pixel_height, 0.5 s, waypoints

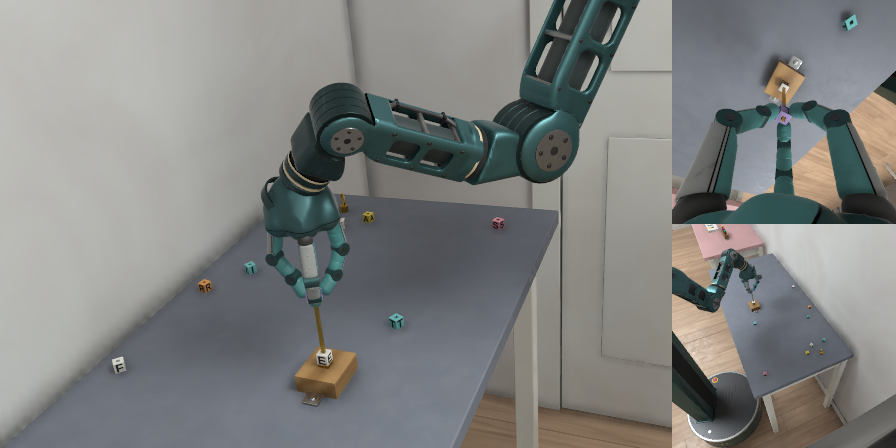R -91 498 851, 0 100 0, 91 0 -42, 15, tips 0 -15 152, 14 8 152, -14 8 152. Camera 644, -5 43 90, 99 12 0

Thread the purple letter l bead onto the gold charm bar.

R320333075500500500485t500504498i494496497m506496497
